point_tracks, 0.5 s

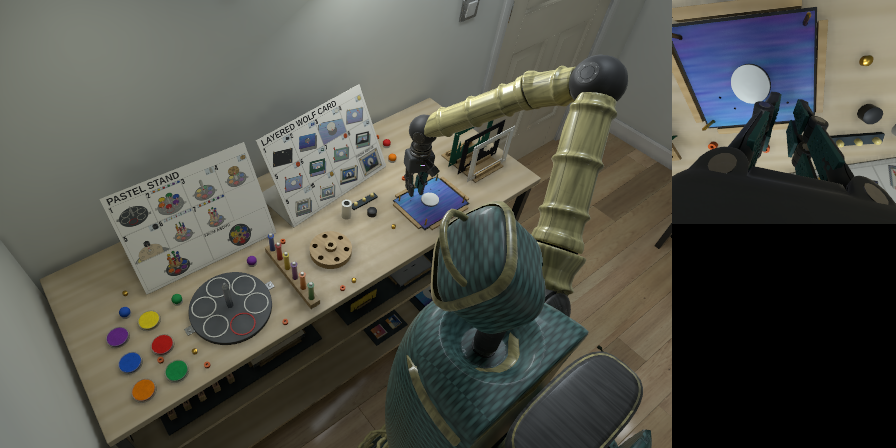R 253 -120 1671, 0 66 76, -97 18 -16, 20. Base. Camera 1257, 0 -65 -76
0: (418.3, 157.7, 1.581)
1: (419.6, 184.7, 1.675)
2: (407.7, 186.7, 1.668)
base: (0.000, 0.000, 0.000)

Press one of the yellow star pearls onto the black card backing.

0: (374.7, 157.9, 1.580)
1: (377.6, 183.7, 1.678)
2: (367.3, 188.3, 1.664)
base: (0.000, 0.000, -0.001)
